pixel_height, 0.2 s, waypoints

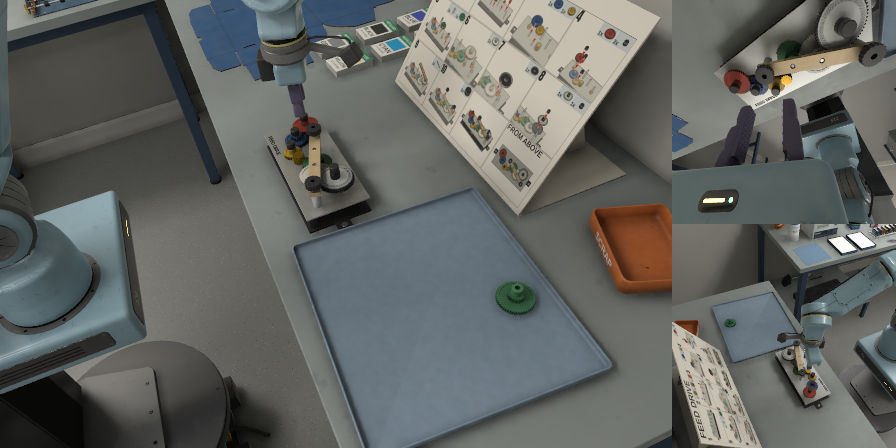R -112 449 669, 0 100 1, 5 1 -100, 34. Base. Camera 589, -9 73 68, 99 12 0

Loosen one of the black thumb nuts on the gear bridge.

R300106133499511500500 B500500500
